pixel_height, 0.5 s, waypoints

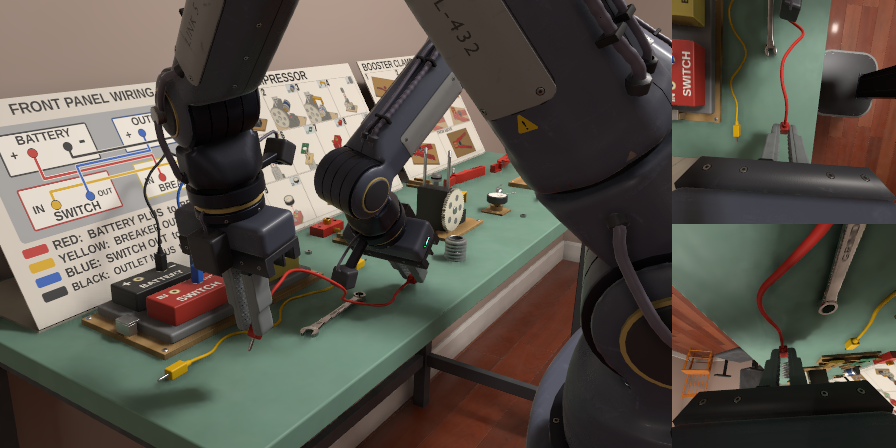R 108 347 866, 40 72 57, -82 0 57, 11. L -82 290 601, 12 98 16, 81 0 -58, 11. Base. Camera 374, 0 30 95, 100 0 0

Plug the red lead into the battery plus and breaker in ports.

R362238076458513545489 L198279103521490489489 B500500500
